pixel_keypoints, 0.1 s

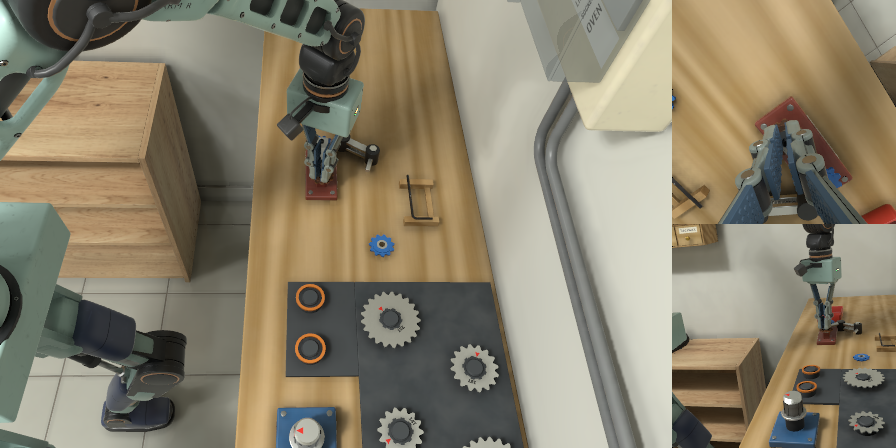R -25 -93 898, -6 54 84, -94 -32 14, 7. Base. Camera 769, 6 -55 -84

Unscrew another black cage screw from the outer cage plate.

R490341500493416504481418497 B500500500
